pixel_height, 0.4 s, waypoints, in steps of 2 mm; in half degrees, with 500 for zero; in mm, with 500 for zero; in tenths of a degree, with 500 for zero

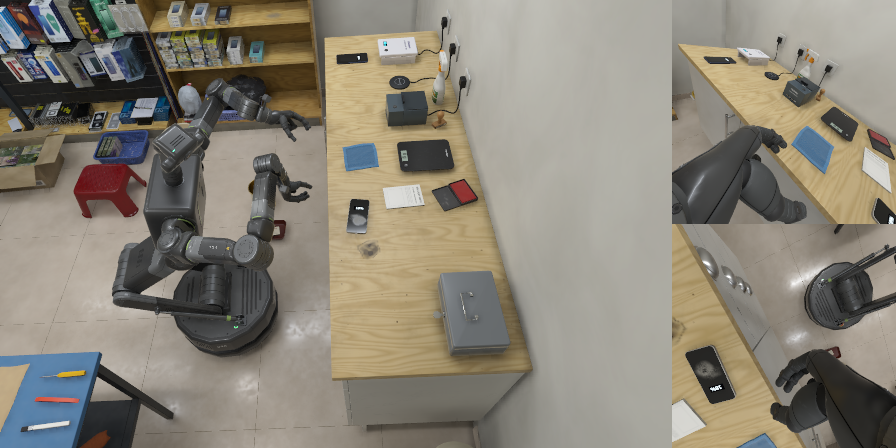R -174 1250 1047, 77 50 40, -44 87 -24, 22, tips 15 28 125, 24 65 126, 6 65 125, -10 40 66, -21 39 60. L -209 1226 1332, 64 59 -49, -51 -15 -85, 80, tips 15 0 124, 24 -94 126, 6 -95 125, -10 -40 66, -22 -39 60. Base. Camera 2275, -4 81 58, 100 5 0

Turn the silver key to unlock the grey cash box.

R306190512501500501499t500500499i501500499m500500500r500500499l500500500 L299132524501501501500t500500500m500500500r500501500l500500500 B562386490
